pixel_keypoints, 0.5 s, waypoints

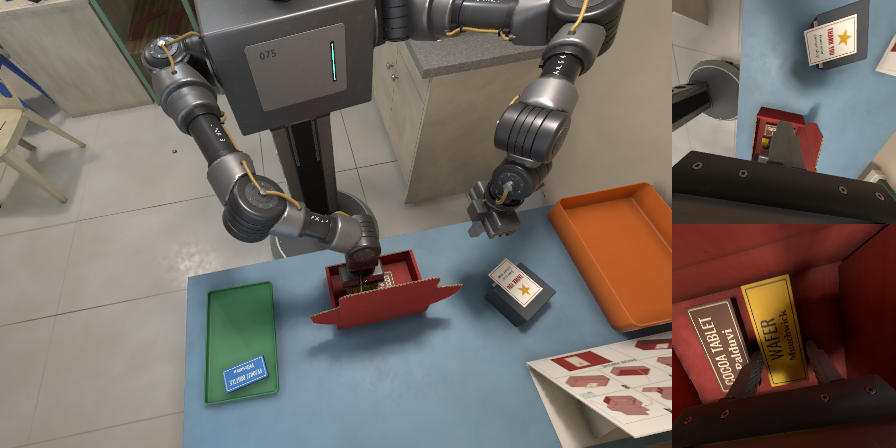R 74 186 970, 8 56 83, -98 20 -5, 59. L 310 16 758, -3 50 86, 18 85 -49, 0. Base. Camera 1717, -6 -49 -87

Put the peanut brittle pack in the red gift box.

R524555454539581459510589459 L660464500639517498634502502 B500500500
